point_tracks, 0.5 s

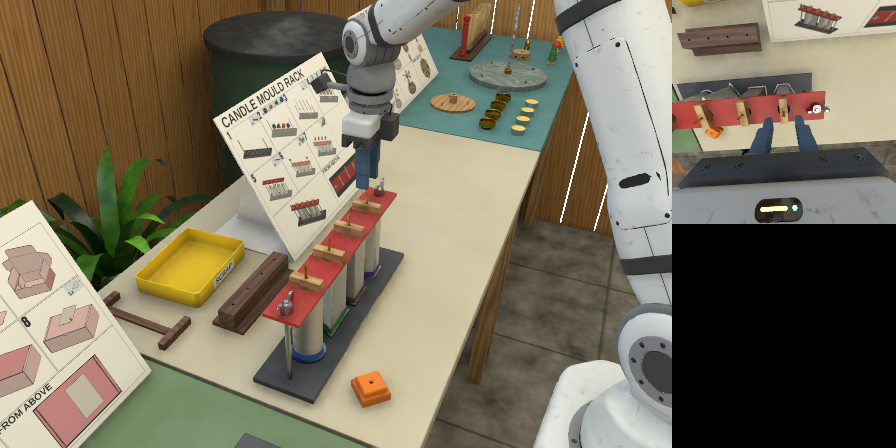R 52 -79 989, 0 84 55, 41 -50 76, 31. Base. Camera 686, 1 -84 -55
0: (368.6, 106.7, 0.924)
1: (360.4, 181.9, 0.970)
2: (371.8, 168.5, 1.009)
base: (0.000, 0.000, 0.000)

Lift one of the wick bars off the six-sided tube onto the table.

0: (368.0, 137.3, 0.952)
1: (360.1, 209.0, 0.998)
2: (371.1, 194.9, 1.037)
